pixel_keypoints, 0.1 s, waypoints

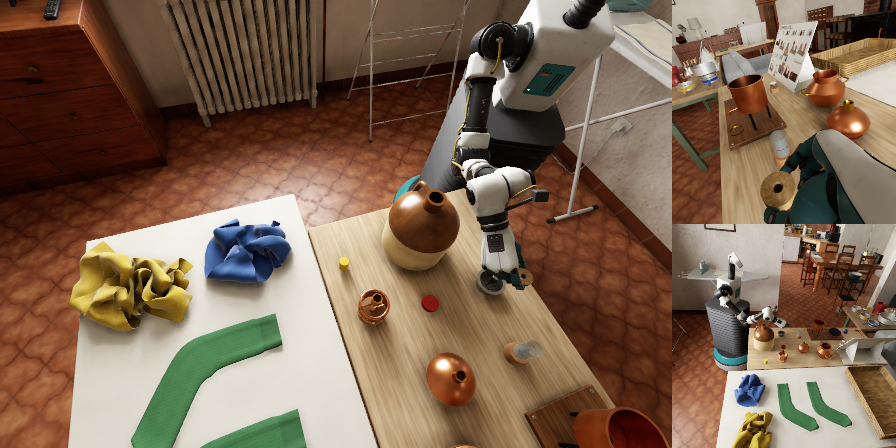R 437 125 725, 64 61 46, -37 78 -51, 22, tips 15 20 124, 15 70 125, 6 44 66, -10 41 58, -21 39 53. Base. Camera 794, 5 -53 -85

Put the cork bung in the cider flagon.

R655504472676546466674561476t501517496i502483496m500500498r500500499l500500500 B500500500
